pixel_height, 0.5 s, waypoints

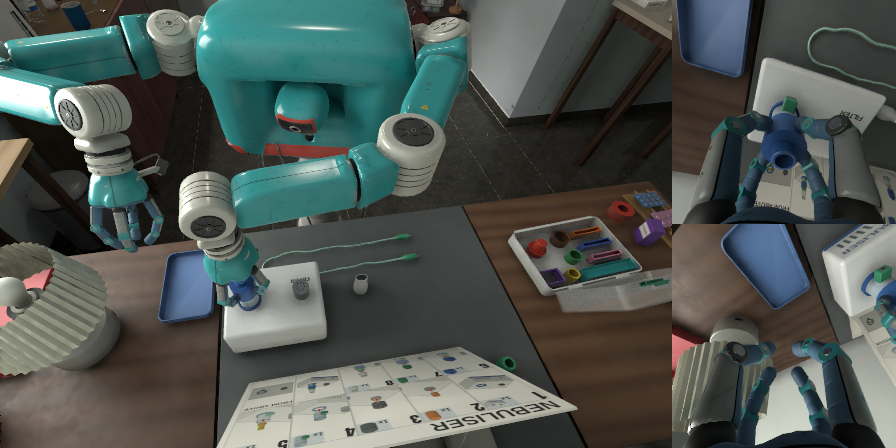R -347 479 329, -2 91 -42, 36 -39 -85, 29, tips 0 -21 123, 22 0 123, 0 21 123, -22 0 123. L -165 546 278, 0 100 -2, 33 2 94, 36, tips 0 25 121, 25 0 122, 0 -25 121, -25 0 122. Base. Camera 696, 0 80 61, 100 0 0

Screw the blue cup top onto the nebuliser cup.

R133239217500500500501t500500500i500500500m500500500r500500500 L244285145500517498485t500471482i460500471m500539472r541500470 B500500500
